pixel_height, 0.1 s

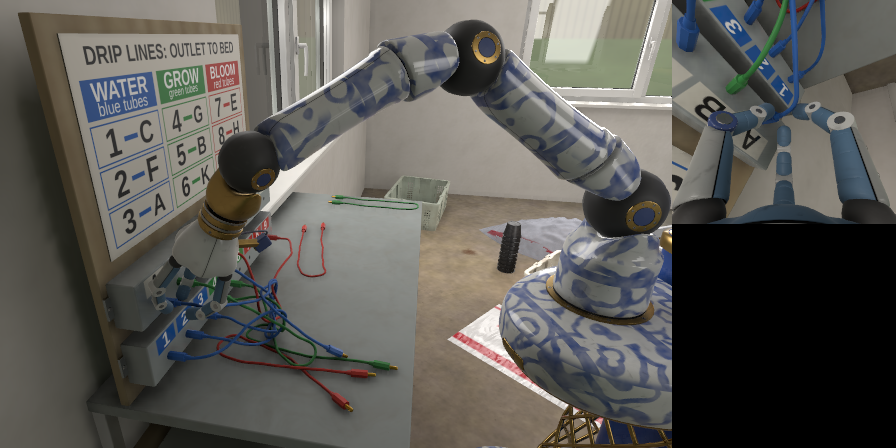R -225 359 528, -48 87 10, 16 20 -97, 24, tips 0 -21 147, 17 10 147, -17 10 146. Base. Camera 529, 0 40 92, 100 0 0

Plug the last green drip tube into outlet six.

R182300174500500500501t500499500i502501500m498501500 B500500500
